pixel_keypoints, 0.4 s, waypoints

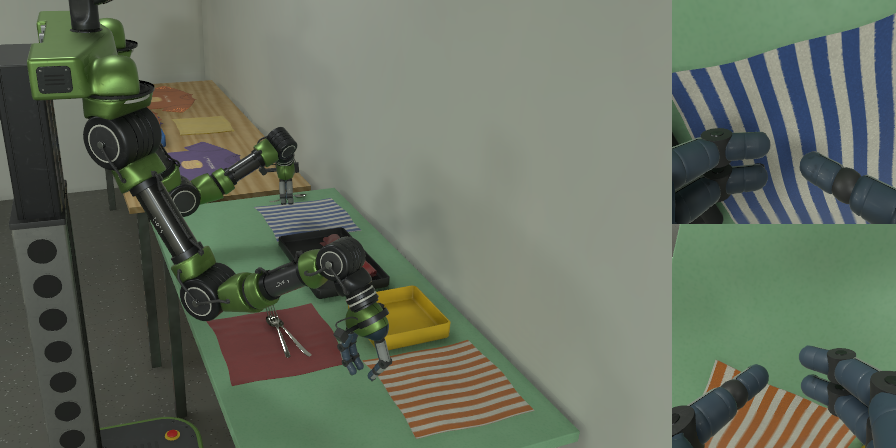R 56 290 1430, -3 91 42, -77 -29 57, 22, tips 0 -20 145, 12 19 147, -12 19 147. L -155 -72 2330, 4 91 42, 0 -42 91, 19, tips 0 19 130, 12 -17 131, -12 -17 131. Base. Camera 1014, 3 -90 -43

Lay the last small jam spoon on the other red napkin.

R530639500534720501520708499t500500500i500500500m500500500 L448399571450442573454450572t500500500i500501500m500501500 B500500500
